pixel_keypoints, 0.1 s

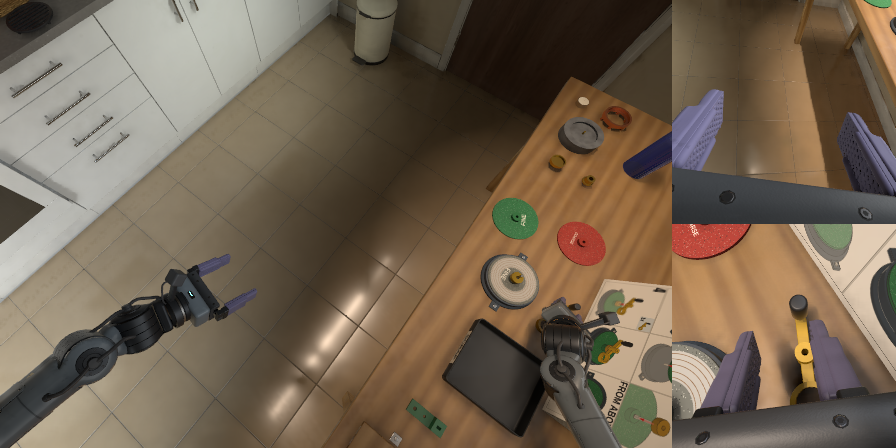R 600 225 836, 60 -12 79, 55 78 -30, 42. L -220 119 717, 66 -33 67, 66 68 -31, 94. Camera 930, 0 -37 -93

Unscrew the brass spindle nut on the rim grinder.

R729634475714599490734634487 L349618500
